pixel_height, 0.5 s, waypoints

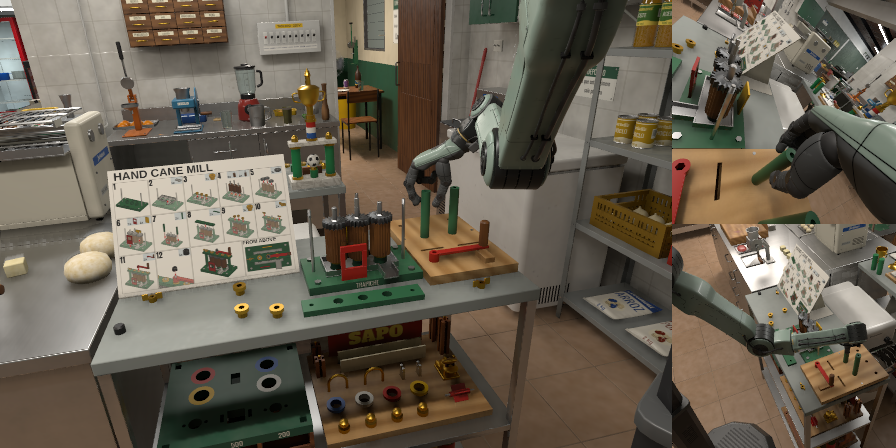R 216 409 1104, -6 100 3, -91 -7 40, 30, tips 20 31 149, 30 81 150, 8 81 150, -13 48 79. Camera 515, -2 39 92, 100 5 0

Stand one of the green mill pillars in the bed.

R425198107500500500483t500509500i500491500m500489500r500500500
